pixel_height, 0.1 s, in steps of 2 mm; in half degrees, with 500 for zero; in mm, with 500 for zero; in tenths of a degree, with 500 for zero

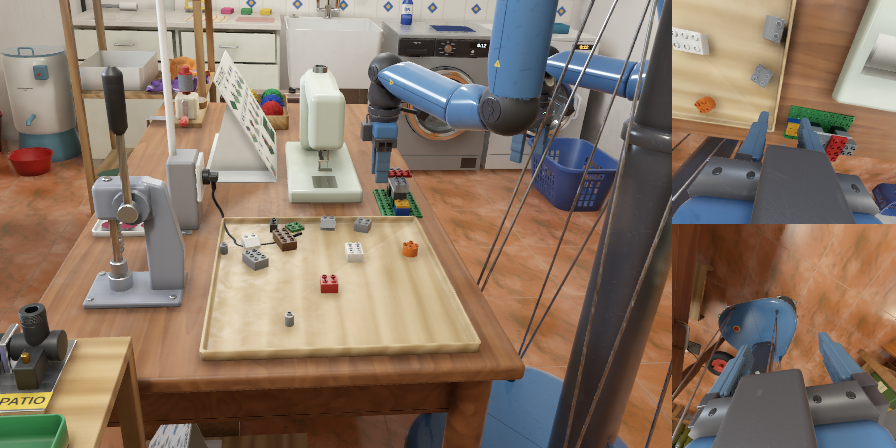R 493 472 1432, 0 100 0, 73 0 68, 94. L 114 473 1258, 0 100 1, -9 -1 100, 43. Base. Camera 1353, 2 43 90, 100 -4 0

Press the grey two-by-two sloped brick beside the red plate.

R527152441 L375176440500467500500 B500500500
